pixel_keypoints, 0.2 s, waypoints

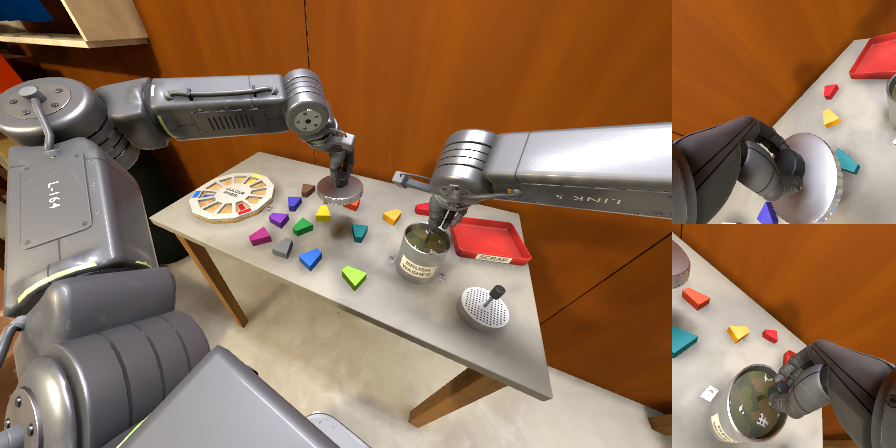R 201 -2 463, 0 73 68, 52 -58 62, 11, tips 13 26 104, 18 50 106, 3 49 105, -10 43 102, -23 46 92. L 12 -108 521, 0 73 68, -52 58 -63, 33, tips 13 -17 104, 17 -62 105, 3 -63 106, -11 -55 102, -23 -57 92. Base. Camera 466, 0 -74 -68

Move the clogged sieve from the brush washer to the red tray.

R631371396604469421607460409t501510497i499491497m500497499r500500500l500500500 L505349499500435509508424491t503467487i500520494m501513496r500501500l500500500 B500500500
